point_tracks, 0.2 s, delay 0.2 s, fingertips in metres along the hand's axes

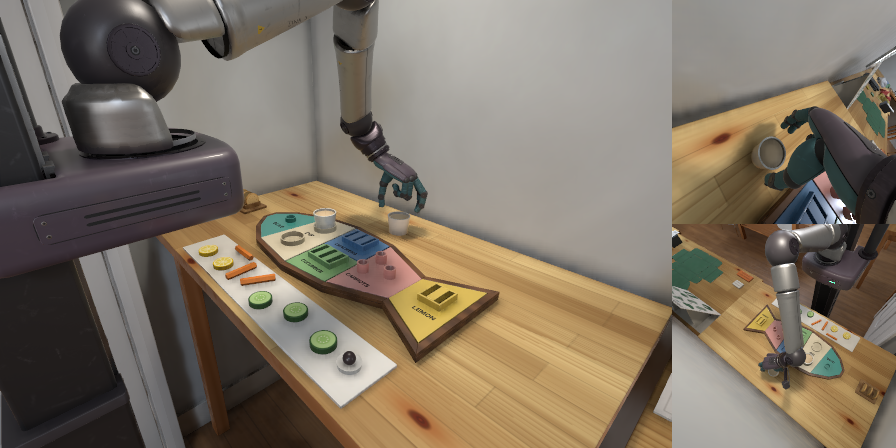R 163 -50 934, 1 92 40, 94 13 -32, 77, tips 15 1 124, 24 92 125, 7 93 126, -10 41 66, -22 39 59. Base. Camera 413, -2 -91 -40
0: (401.6, 156.9, 0.885)
1: (380.3, 201.3, 0.949)
2: (417.9, 205.4, 0.918)
3 thumb: (0.015, 0.001, 0.124)
4 index: (0.024, 0.092, 0.125)
5 middle: (0.007, 0.093, 0.126)
6 ring: (-0.010, 0.041, 0.066)
7 little: (-0.022, 0.039, 0.059)
base: (0.000, 0.000, 0.000)

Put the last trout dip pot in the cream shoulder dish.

0: (400.6, 163.7, 0.891)
1: (380.0, 207.5, 0.955)
2: (417.3, 211.4, 0.924)
4 index: (0.024, 0.093, 0.125)
7 little: (-0.021, 0.040, 0.059)
